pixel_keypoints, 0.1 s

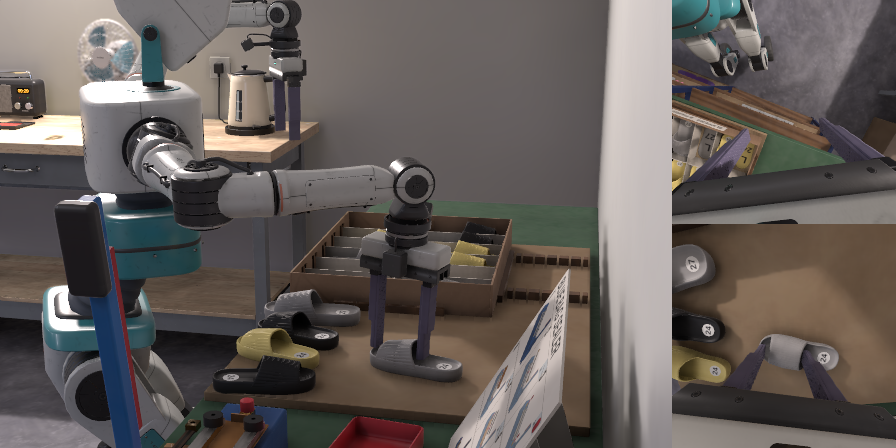R 98 184 1545, -4 96 29, 86 18 -48, 68. L -111 -214 2291, 1 97 26, -28 -24 93, 128. Base. Camera 626, -1 -97 -26

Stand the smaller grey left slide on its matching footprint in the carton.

R567567500543669497582685503 B500500500
